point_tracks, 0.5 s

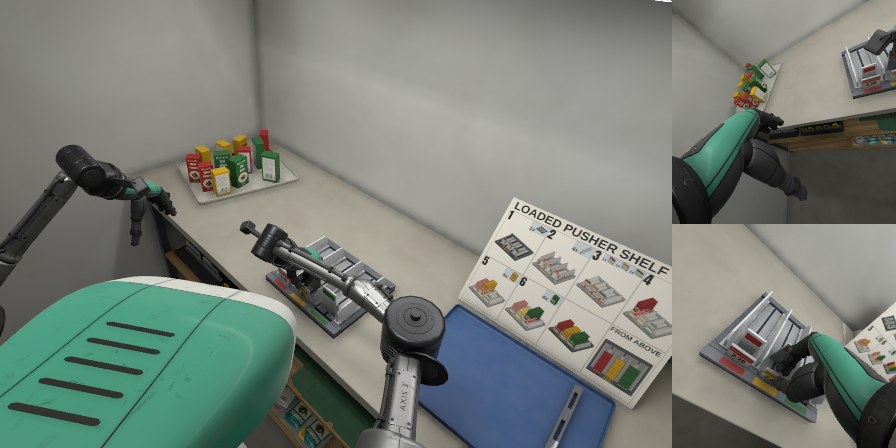R -84 144 968, -6 80 60, 68 -41 61, 5, tips 15 36 123, 20 57 125, 7 56 125, -10 42 56, -22 42 51. L -404 2 865, -6 80 60, -32 55 -77, 96, tips 15 12 123, 21 -106 124, 4 -106 125, -13 -107 122, -28 -104 102. Base. Camera 772, 6 -80 -60
0: (301.4, 244.2, 0.895)
1: (297.3, 283.7, 0.960)
2: (304.7, 278.5, 0.975)
3: (0.015, 0.036, 0.123)
4: (0.020, 0.057, 0.125)
5: (0.007, 0.056, 0.125)
6: (-0.010, 0.042, 0.056)
7: (-0.022, 0.042, 0.051)
10: (140.0, 177.0, 0.793)
11: (134.4, 239.3, 0.820)
12: (169.7, 210.1, 0.909)
13: (0.015, 0.012, 0.123)
14: (0.021, -0.106, 0.124)
15: (0.004, -0.106, 0.125)
16: (-0.013, -0.107, 0.122)
17: (-0.028, -0.104, 0.102)
base: (0.000, 0.000, 0.000)

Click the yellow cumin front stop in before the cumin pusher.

0: (302.1, 226.7, 0.865)
1: (296.2, 269.8, 0.926)
2: (306.9, 262.7, 0.948)
3: (0.015, 0.032, 0.124)
4: (0.023, 0.061, 0.126)
5: (0.007, 0.064, 0.125)
6: (-0.010, 0.040, 0.064)
7: (-0.022, 0.040, 0.058)
10: (140.1, 176.9, 0.793)
11: (134.5, 239.2, 0.820)
12: (169.8, 210.1, 0.909)
